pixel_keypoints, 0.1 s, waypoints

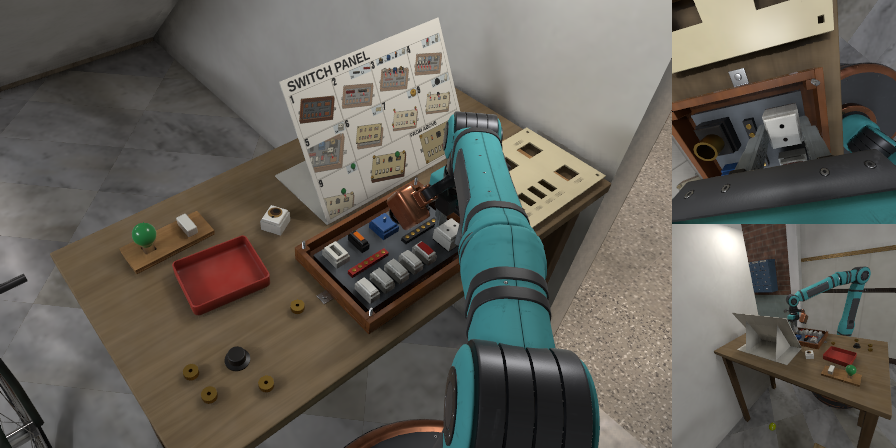R 222 12 1128, -2 69 73, 63 57 -53, 43. Base. Camera 1710, 2 -69 -72

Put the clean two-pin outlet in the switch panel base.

R622447508602502505622526509 B500499501
